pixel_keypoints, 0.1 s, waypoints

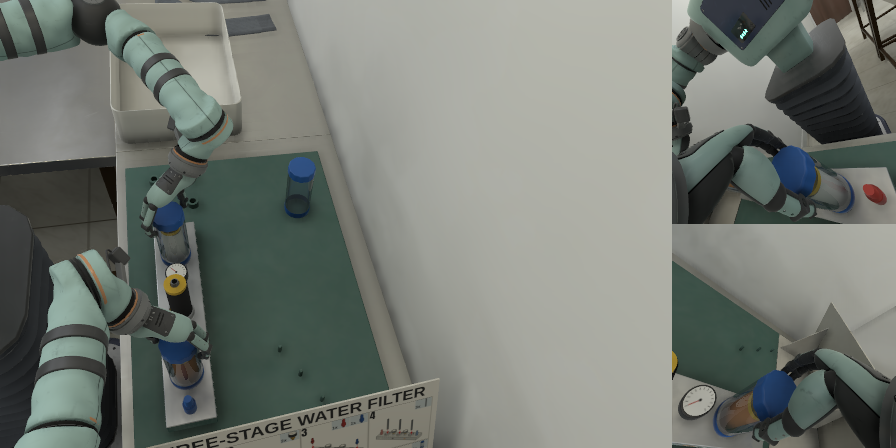R -247 188 804, -13 57 81, 98 21 1, 64, tips 12 1 105, 18 78 105, 3 78 105. L -309 -14 936, -14 56 82, 60 -61 52, 65, tips 13 0 105, 18 -78 106, 3 -77 106. Base. Camera 985, 14 -57 -81

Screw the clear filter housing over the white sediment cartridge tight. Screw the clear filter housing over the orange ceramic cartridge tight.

R334628500314692481371662518t500499500i500501500m500500500 L321423500337459503325515498t500499500i500500500m500500500 B500500500
